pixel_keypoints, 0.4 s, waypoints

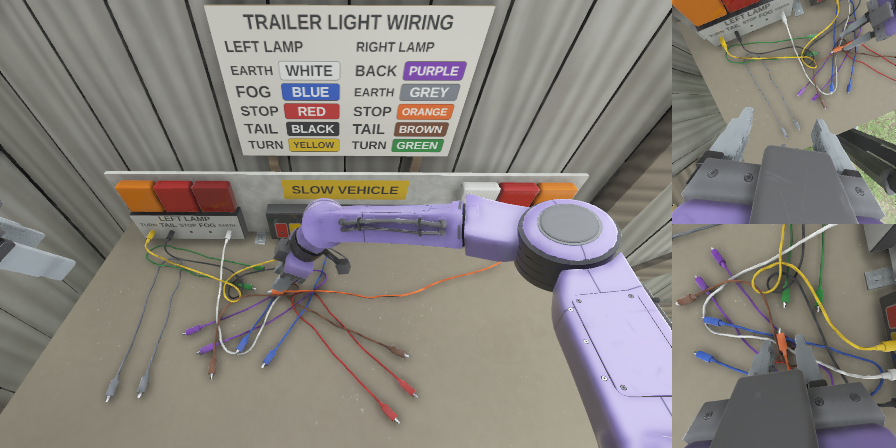R -123 120 653, -50 59 64, 2 -73 69, 30. L -402 40 403, 20 41 89, 84 40 -38, 80. Base. Head 0 46. Camera 621, 0 -69 -72

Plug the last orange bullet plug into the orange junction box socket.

R488533483460588492464563485 L109484500 B500500500
